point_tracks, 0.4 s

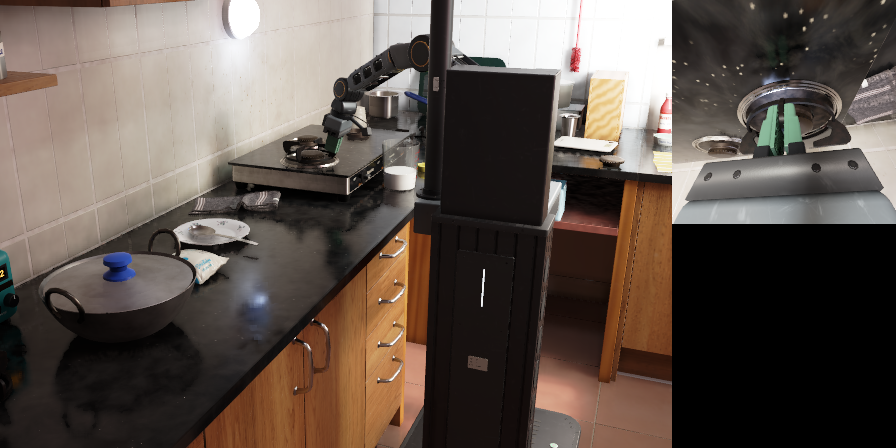R -12 -238 2245, -27 87 42, -40 30 -87, 6. Base. Camera 672, 0 -94 -34
0: (341.6, 109.9, 2.194)
1: (332.9, 145.2, 2.256)
2: (329.5, 147.0, 2.233)
base: (0.000, 0.000, 0.000)

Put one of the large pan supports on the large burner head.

0: (342.3, 114.7, 2.198)
1: (332.8, 149.8, 2.258)
2: (330.2, 151.2, 2.241)
